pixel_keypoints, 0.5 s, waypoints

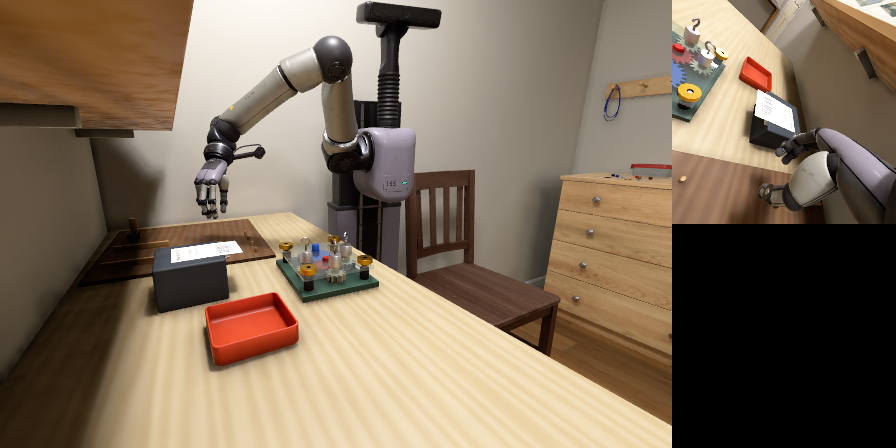R -264 -29 691, 1 97 25, -14 25 -96, 37, tips 13 15 105, 20 64 106, 5 64 105, -8 33 55. Base. Camera 1043, 0 -97 -25

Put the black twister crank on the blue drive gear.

R330413628347482606326487639t500500500i500500500m500500500r500500500 B500500500
